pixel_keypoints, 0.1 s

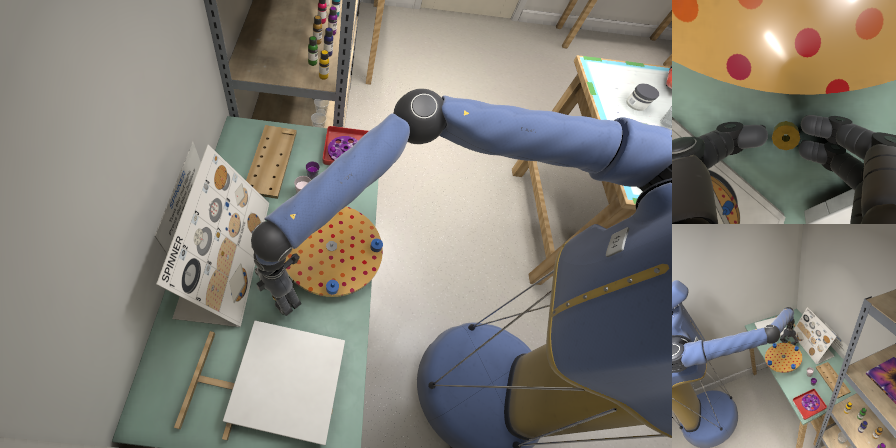R -173 208 1162, -6 51 86, 66 67 -35, 34, tips 0 -29 158, 15 27 160, -15 28 160. Base. Camera 1114, 6 -52 -85

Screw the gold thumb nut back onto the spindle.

R438580500436596499445612502t500506500i500496500m500496500 B500500500
